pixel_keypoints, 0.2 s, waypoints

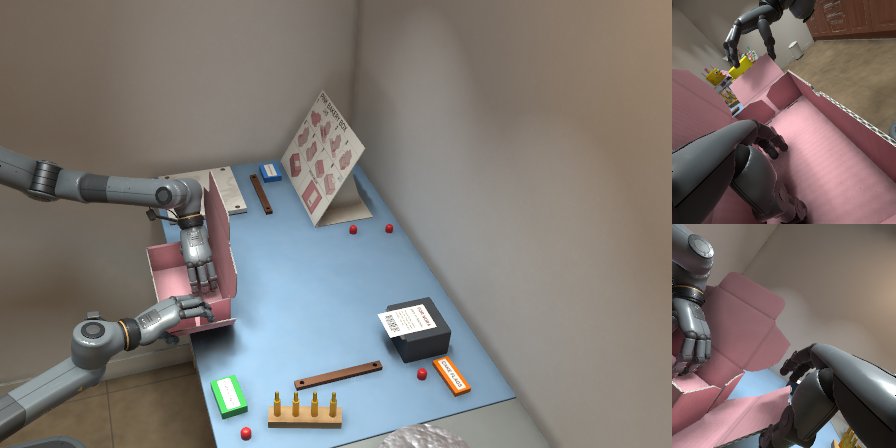R -315 212 1489, 46 36 81, 68 -73 -7, 75, tips 17 -1 123, 28 91 125, 6 91 125, -17 91 121. L -353 140 1748, -2 79 61, -38 -57 73, 70, tips 17 -4 124, 28 -91 125, 6 -90 124, -17 -91 121. Base. Camera 2059, 4 -80 -60

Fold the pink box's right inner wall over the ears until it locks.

R319598503336649503372604503t499500500i500503500m500503500r500503500 L355531506356568507364605504t500501500i500500500m500499501r500500500 B500500500
